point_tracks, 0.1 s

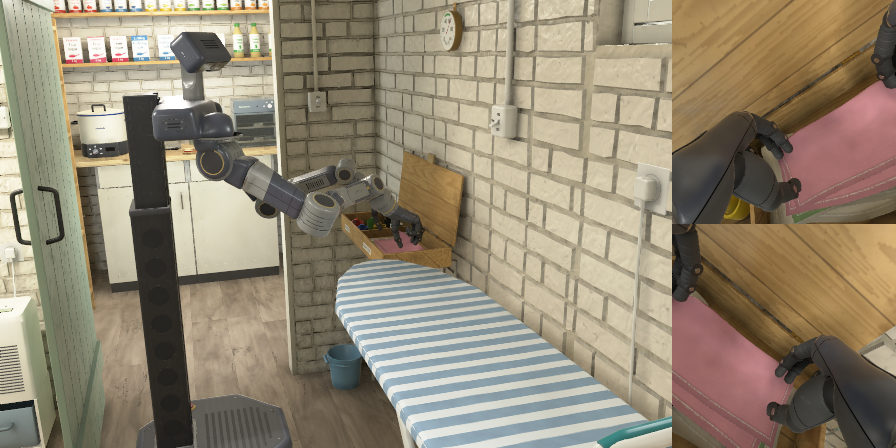R 223 56 2018, 12 93 34, 93 -23 30, 31, tips 15 24 125, 24 70 125, 6 70 126, -10 40 66, -22 39 59. L 173 6 2182, 13 97 21, -96 18 -20, 32, tips 15 -24 124, 23 -70 126, 6 -71 125, -10 -40 66, -21 -39 60. Base. Camera 651, -3 -96 -26
0: (403.1, 204.8, 1.977)
1: (398.9, 242.7, 2.010)
2: (413.3, 238.9, 2.026)
3: (0.015, 0.024, 0.125)
4: (0.024, 0.070, 0.125)
5: (0.006, 0.070, 0.126)
6: (-0.010, 0.040, 0.066)
7: (-0.022, 0.039, 0.059)
10: (381.7, 190.1, 2.156)
11: (378.6, 226.0, 2.176)
12: (393.1, 223.3, 2.187)
13: (0.015, -0.024, 0.124)
14: (0.023, -0.070, 0.126)
15: (0.006, -0.071, 0.125)
16: (-0.010, -0.040, 0.066)
17: (-0.021, -0.039, 0.060)
base: (0.000, 0.000, 0.000)

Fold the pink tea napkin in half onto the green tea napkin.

0: (404.0, 206.2, 1.981)
1: (397.8, 244.6, 2.011)
2: (416.7, 239.7, 2.030)
3: (0.015, 0.016, 0.125)
4: (0.024, 0.077, 0.125)
5: (0.006, 0.077, 0.125)
7: (-0.021, 0.039, 0.059)
10: (384.2, 191.2, 2.156)
11: (379.3, 227.3, 2.177)
12: (397.6, 223.7, 2.190)
13: (0.015, -0.016, 0.124)
14: (0.023, -0.077, 0.126)
15: (0.006, -0.077, 0.125)
